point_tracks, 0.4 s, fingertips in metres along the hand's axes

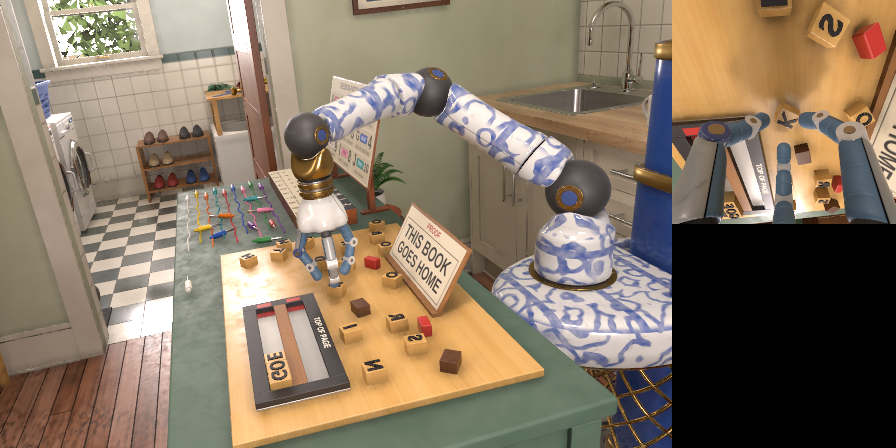R -8 88 976, 16 93 33, 92 -2 -39, 39, tips 0 -27 147, 24 14 147, -24 14 147. Base. Camera 480, -11 -93 -35
0: (319.2, 209.3, 0.936)
1: (315.5, 271.9, 0.987)
2: (345.8, 272.5, 0.965)
3 thumb: (0.000, -0.027, 0.147)
4 index: (0.024, 0.014, 0.147)
5 middle: (-0.024, 0.014, 0.147)
base: (0.000, 0.000, 0.000)

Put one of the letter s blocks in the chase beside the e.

0: (352.2, 214.5, 0.850)
1: (346.4, 277.9, 0.916)
2: (374.2, 288.8, 0.867)
3 thumb: (0.000, -0.030, 0.147)
4 index: (0.027, 0.015, 0.147)
5 middle: (-0.027, 0.015, 0.147)
